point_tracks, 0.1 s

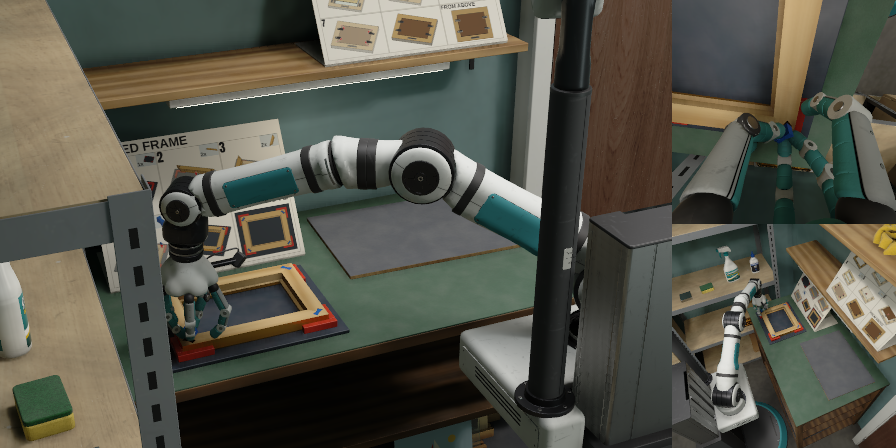R -263 186 1720, -4 89 45, -43 40 -81, 9, tips 0 -12 143, 43 -14 147, 8 11 148, -7 11 149, -43 -14 147. Base. Camera 976, -2 -90 -44
0: (186.1, 268.6, 1.665)
1: (192.9, 322.9, 1.732)
2: (183.9, 330.7, 1.708)
3: (0.000, -0.012, 0.143)
4: (0.043, -0.014, 0.147)
5: (0.008, 0.011, 0.148)
6: (-0.007, 0.011, 0.149)
7: (-0.043, -0.014, 0.147)
base: (0.000, 0.000, 0.000)

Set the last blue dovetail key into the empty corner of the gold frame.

0: (195.7, 266.4, 1.671)
1: (199.2, 322.1, 1.733)
2: (189.9, 328.2, 1.712)
3: (0.000, -0.010, 0.142)
4: (0.043, -0.013, 0.147)
5: (0.008, 0.010, 0.148)
6: (-0.006, 0.010, 0.148)
